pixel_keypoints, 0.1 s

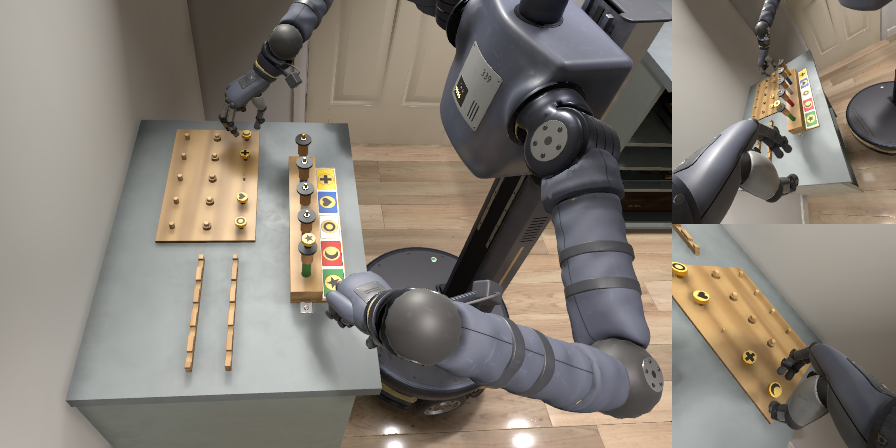R -213 -230 1188, -8 64 77, -91 26 -31, 39, tips 15 20 124, 24 73 125, 6 74 125, -10 40 66, -21 39 59. L 40 142 698, -8 63 77, 41 73 -55, 31, tips 15 -24 124, 24 -70 125, 6 -70 125, -10 -40 66, -21 -39 60. Base. Camera 829, 8 -63 -77

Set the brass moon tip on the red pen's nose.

R408295504421355503400361505t500504500i500496500m500496500r500500500l501500499 L540580500534672502521630498t501500500i500500500m500500500r500500499l501499499 B500500500
